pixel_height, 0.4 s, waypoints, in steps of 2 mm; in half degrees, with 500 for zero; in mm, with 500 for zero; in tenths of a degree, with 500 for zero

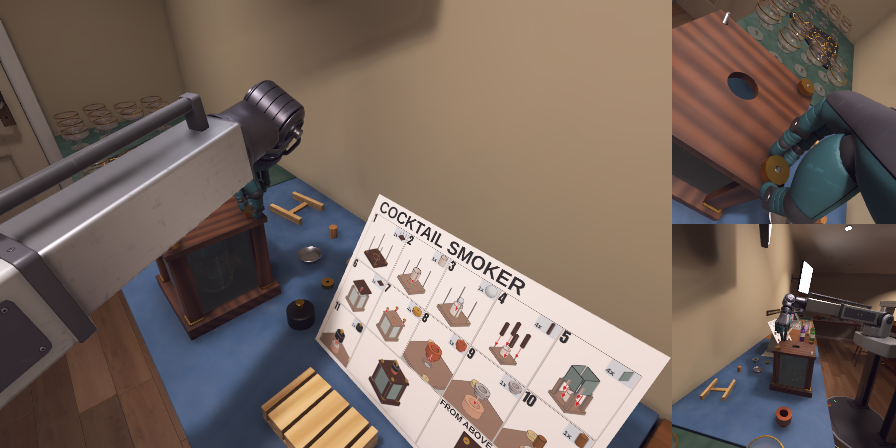R -168 377 615, 1 100 0, -60 1 80, 25, tips 15 25 122, 23 65 123, 7 64 123, -8 31 78, -18 32 70. Base. Camera 1457, -1 56 83, 100 2 0

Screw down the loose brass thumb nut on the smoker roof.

R250206540500581501481t501515496i499495498m500493497r500499494l502499495 B500500500
